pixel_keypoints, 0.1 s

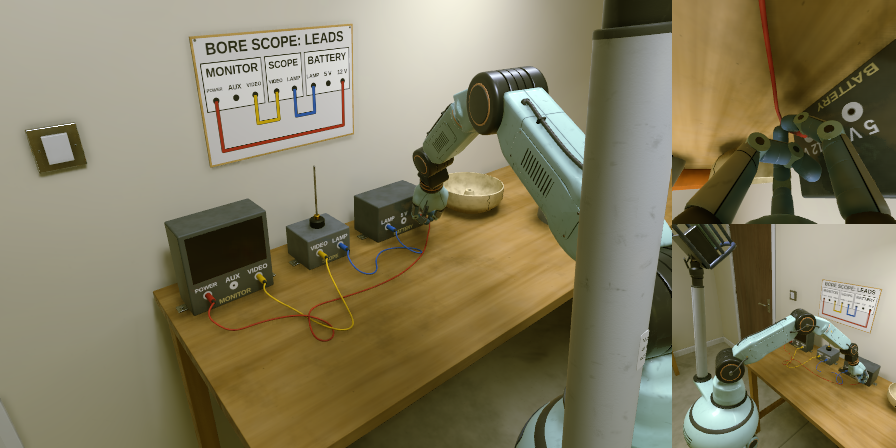R 263 -12 1300, 13 58 80, -63 -58 52, 12, tips 0 28 100, 8 0 143, -6 -1 142. Base. Camera 629, -3 -89 -45

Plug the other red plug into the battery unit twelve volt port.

R593452499597499497586486501t500500500i507504499m492505500 B500500500
